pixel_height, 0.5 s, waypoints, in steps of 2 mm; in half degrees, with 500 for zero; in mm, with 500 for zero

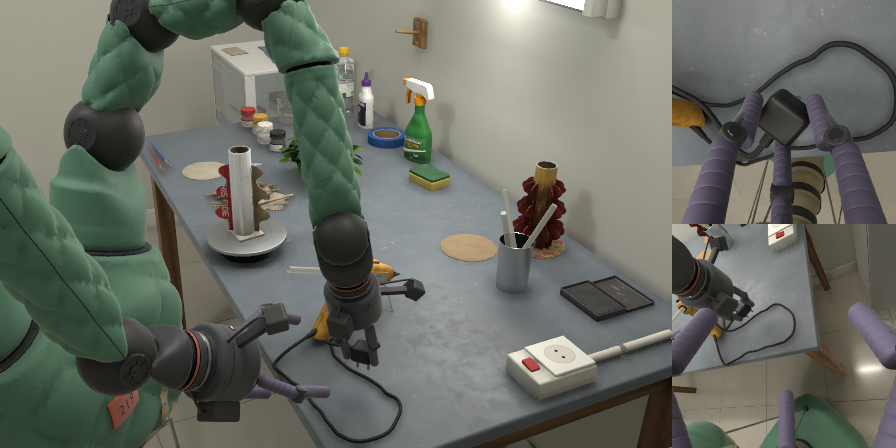R -47 574 737, 69 48 54, 62 -1 -78, 102. L 43 733 990, 15 96 25, 59 12 -80, 40. Camera 1574, 0 46 89, 100 0 0

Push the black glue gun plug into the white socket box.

R297367500 L474334426506550498461
